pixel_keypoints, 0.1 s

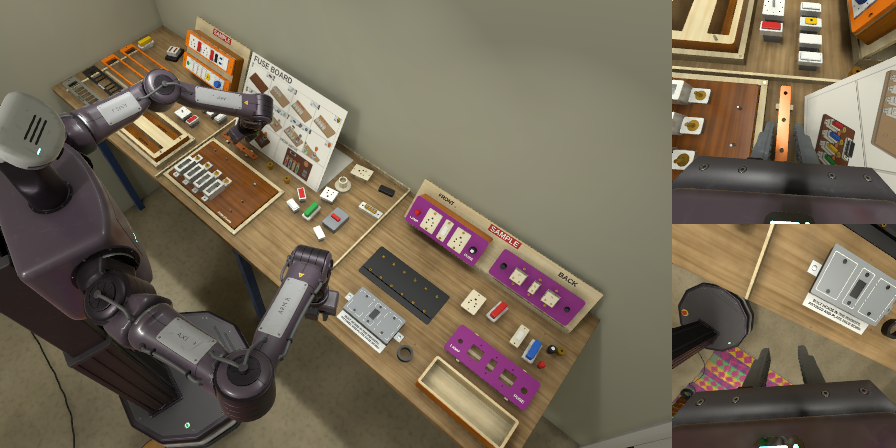R -52 233 1197, -1 53 85, 98 16 -9, 37. L -346 -306 1622, -43 12 89, 67 -62 41, 26. Base. Camera 1270, 0 -53 -85

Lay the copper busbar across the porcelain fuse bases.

R478605500 L410353500 B500500500
